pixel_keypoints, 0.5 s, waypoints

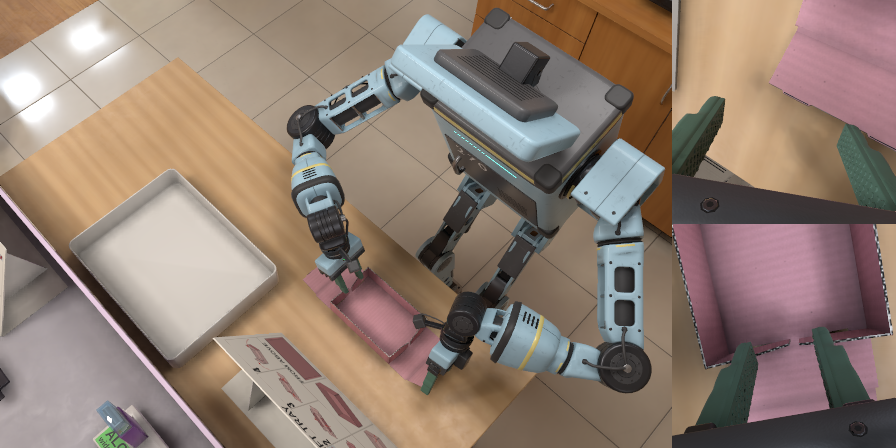R 37 140 1602, 29 67 69, -70 63 -32, 42. L 227 343 1470, -20 76 62, 61 -40 69, 84. Base. Camera 1519, -3 -50 -87

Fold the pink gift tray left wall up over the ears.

R501538503524571504504599502 L628681509621714507600750510 B500500500
